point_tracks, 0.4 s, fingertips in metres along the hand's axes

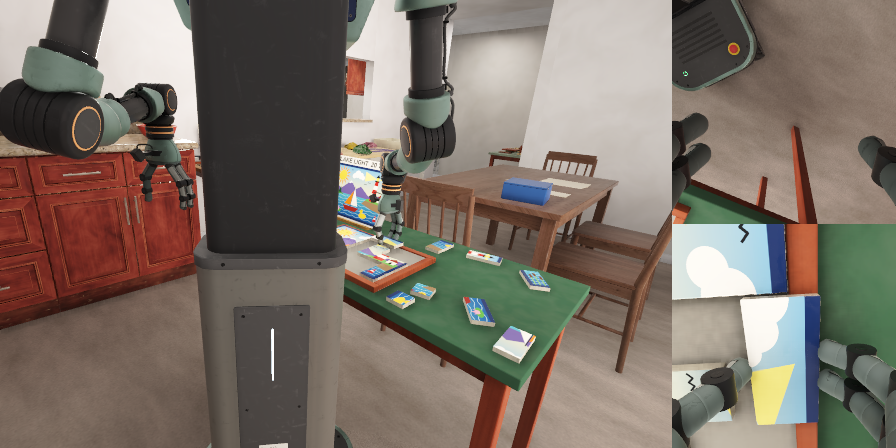R 163 45 1115, -4 95 31, 72 -19 66, 44, tips 0 -30 146, 12 30 146, -12 30 147. L -420 -62 866, -5 95 32, -94 -15 31, 103, tips 0 61 145, 12 -59 147, -12 -59 147. Base. Camera 422, 5 -95 -32
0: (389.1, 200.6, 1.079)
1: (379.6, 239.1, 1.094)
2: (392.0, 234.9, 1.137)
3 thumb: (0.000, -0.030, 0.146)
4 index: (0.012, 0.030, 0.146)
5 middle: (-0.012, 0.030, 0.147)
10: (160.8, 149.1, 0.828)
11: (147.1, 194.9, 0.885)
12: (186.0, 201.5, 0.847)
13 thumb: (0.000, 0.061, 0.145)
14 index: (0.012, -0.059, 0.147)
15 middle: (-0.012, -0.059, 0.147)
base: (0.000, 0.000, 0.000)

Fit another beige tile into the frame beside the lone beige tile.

0: (390.8, 199.7, 1.082)
1: (378.6, 238.0, 1.090)
2: (392.5, 234.6, 1.139)
3 thumb: (0.000, -0.035, 0.146)
4 index: (0.012, 0.035, 0.147)
5 middle: (-0.012, 0.035, 0.147)
10: (160.8, 149.2, 0.828)
11: (147.0, 194.9, 0.885)
12: (186.0, 201.5, 0.847)
14 index: (0.012, -0.060, 0.147)
15 middle: (-0.012, -0.060, 0.147)
